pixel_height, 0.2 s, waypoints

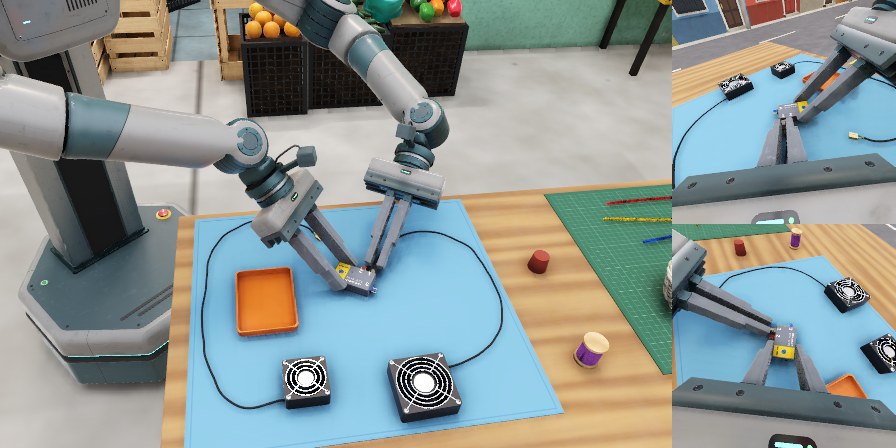R 34 649 568, 62 74 -26, -38 -1 -93, 39. L 90 645 593, -34 50 -80, -92 0 39, 9. Camera 667, 3 69 72, 100 -4 0

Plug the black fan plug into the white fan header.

R343268017501496500461 L373262022499500501491
